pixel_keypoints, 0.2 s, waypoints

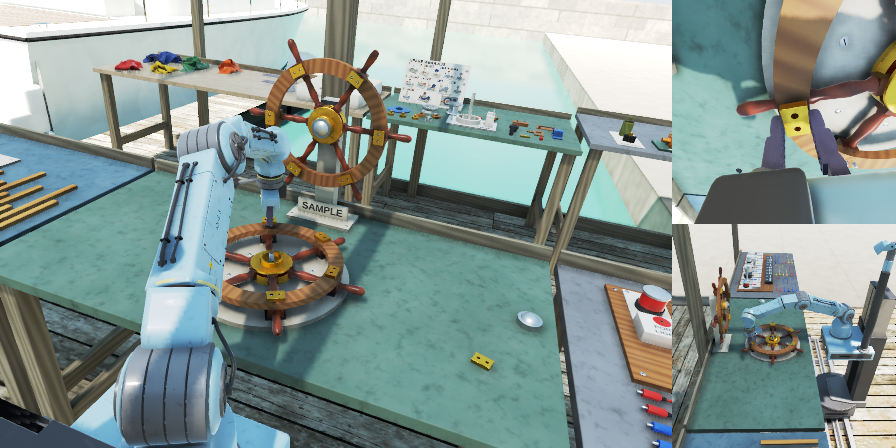R -178 -24 1202, -8 87 48, 17 48 -86, 25. Base. Camera 651, 8 -87 -48

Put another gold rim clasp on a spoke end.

R432426503431485494432491511 B500500500
